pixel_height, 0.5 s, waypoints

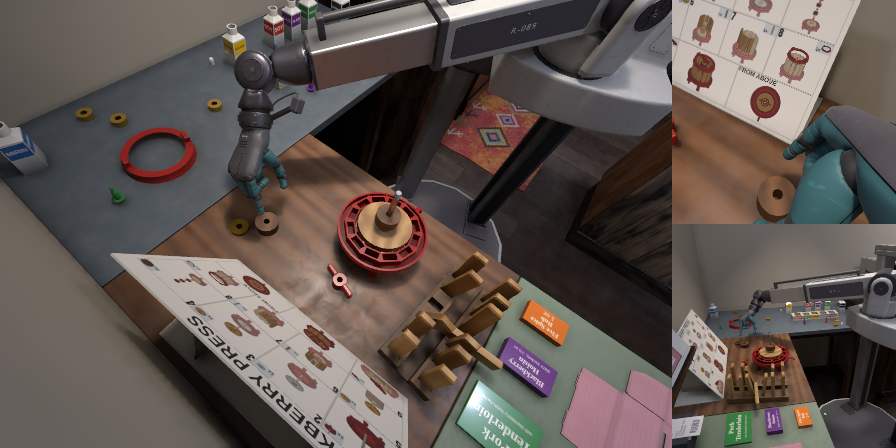R -76 550 400, 38 90 -22, -50 0 -87, 39, tips 15 8 122, 15 87 123, 6 36 87, -9 31 78, -18 32 70. Base. Camera 641, 9 85 53, 99 -10 0

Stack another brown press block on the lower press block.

R263214046500497500499t500500500i500500500m500500500r500500499l500501500 B500500500
